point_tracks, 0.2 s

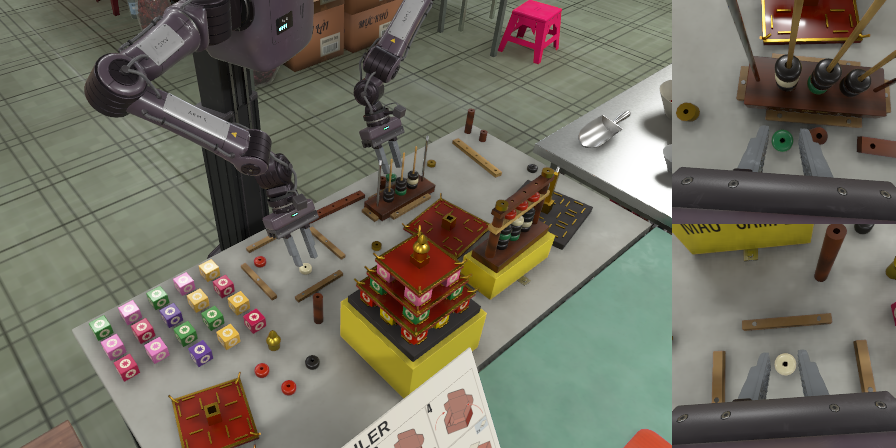R -69 74 1320, 32 90 30, -77 43 -47, 31. L 150 -155 1572, 32 90 30, -77 43 -47, 34. Base. Camera 1812, 0 -74 -67
0: (286.0, 207.5, 1.284)
1: (313.2, 250.8, 1.332)
2: (295.2, 261.1, 1.308)
10: (378.1, 122.5, 1.536)
11: (383.8, 169.0, 1.559)
12: (398.5, 161.4, 1.584)
base: (0.000, 0.000, 0.000)

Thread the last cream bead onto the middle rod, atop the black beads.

0: (286.0, 207.5, 1.285)
1: (313.2, 250.8, 1.332)
2: (295.2, 261.1, 1.309)
10: (377.7, 128.3, 1.548)
11: (383.4, 174.4, 1.571)
12: (397.9, 166.7, 1.597)
